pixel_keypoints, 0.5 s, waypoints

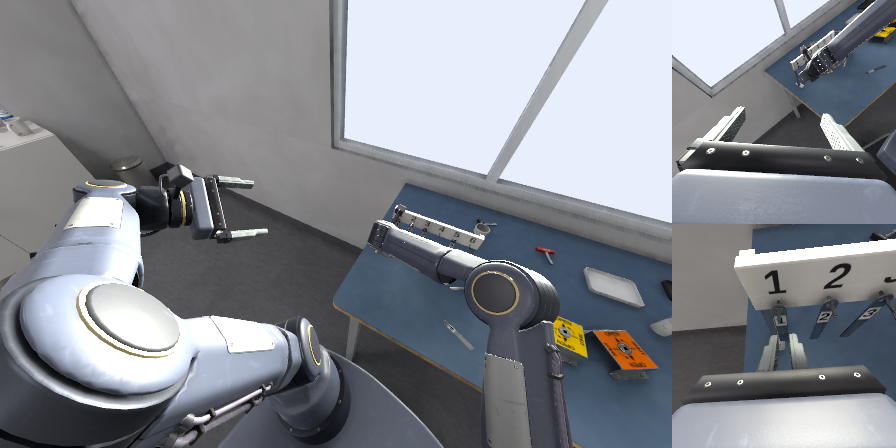R 210 38 813, 37 3 93, 86 37 -36, 15. L -181 -35 491, 72 -5 69, 35 89 -29, 110. Base. Camera 682, 0 -70 -72

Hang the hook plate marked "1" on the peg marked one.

R549519488548513493562522486 L354475500425515500411438500 B500500500
